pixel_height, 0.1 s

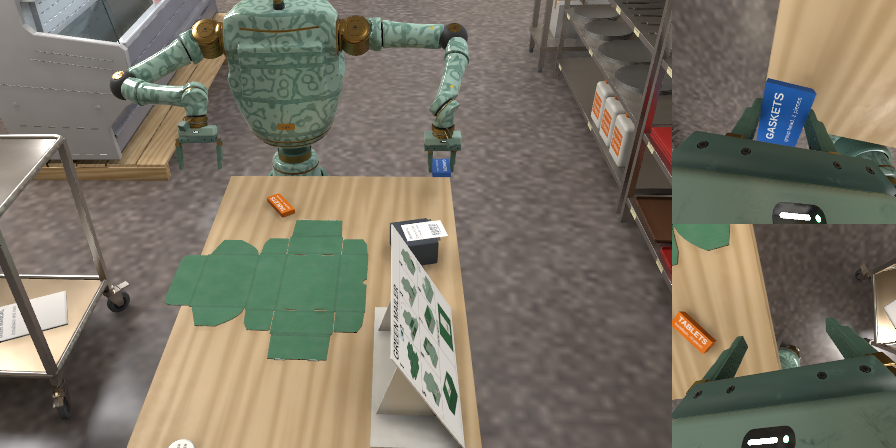R -465 1038 1790, -1 94 -34, -100 0 4, 110. L 288 1097 1822, 1 100 0, -100 1 6, 56. Base. Camera 1176, -2 58 81, 100 4 0

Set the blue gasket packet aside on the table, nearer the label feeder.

R200164138 L440173056500500500490
